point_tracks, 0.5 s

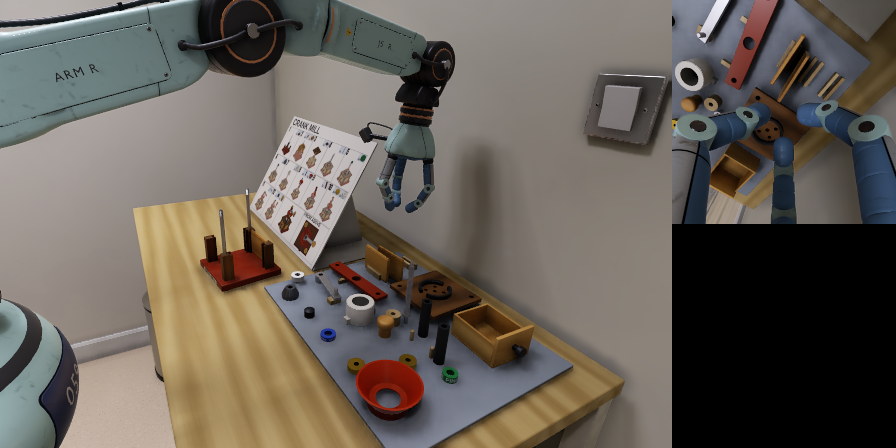R 122 -41 772, -13 94 32, 82 -7 56, 26, tips 0 -21 147, 18 10 147, -18 10 146. Base. Camera 428, 3 -92 -39
0: (410.3, 139.1, 0.734)
1: (389.4, 202.3, 0.759)
2: (406.9, 201.2, 0.785)
3: (0.000, -0.021, 0.147)
4: (0.018, 0.010, 0.147)
5: (-0.018, 0.010, 0.146)
base: (0.000, 0.000, 0.000)

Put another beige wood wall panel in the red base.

0: (407.9, 181.3, 0.766)
1: (388.0, 240.6, 0.791)
2: (405.2, 238.3, 0.817)
4: (0.018, 0.010, 0.146)
5: (-0.019, 0.010, 0.147)
